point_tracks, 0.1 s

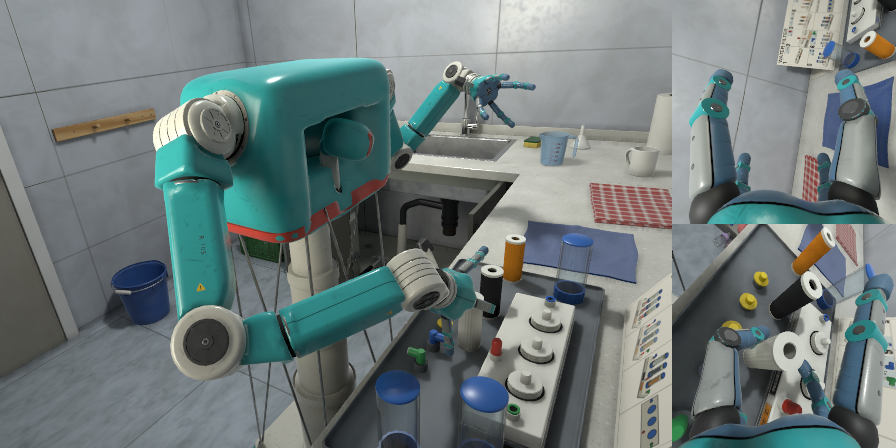R 239 138 790, 59 27 76, 73 22 -65, 47, tips 0 -29 123, 93 0 111, 0 30 123, -95 0 110. L 448 -317 1143, 41 55 -73, -84 54 -6, 126, tips 0 73 123, 73 0 123, 0 -73 123, -73 0 123. Base. Camera 566, -7 -91 -40
0: (440.5, 289.4, 0.699)
1: (451.4, 293.7, 0.811)
2: (485.7, 306.1, 0.768)
3: (0.000, -0.029, 0.123)
4: (0.093, 0.000, 0.111)
5: (0.000, 0.030, 0.123)
6: (-0.095, 0.000, 0.110)
10: (477.7, 86.1, 1.231)
11: (484.4, 115.5, 1.139)
12: (530.3, 86.0, 1.148)
13: (0.000, 0.073, 0.123)
14: (0.073, 0.000, 0.123)
15: (0.000, -0.073, 0.123)
16: (-0.073, 0.000, 0.123)
base: (0.000, 0.000, 0.000)

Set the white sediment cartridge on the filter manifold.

0: (441.0, 289.5, 0.698)
1: (454.2, 294.6, 0.808)
2: (483.9, 305.4, 0.771)
3: (0.000, -0.024, 0.123)
4: (0.096, 0.000, 0.109)
5: (0.000, 0.025, 0.123)
6: (-0.097, 0.000, 0.108)
10: (477.6, 86.1, 1.231)
11: (484.4, 115.5, 1.139)
12: (530.2, 86.0, 1.148)
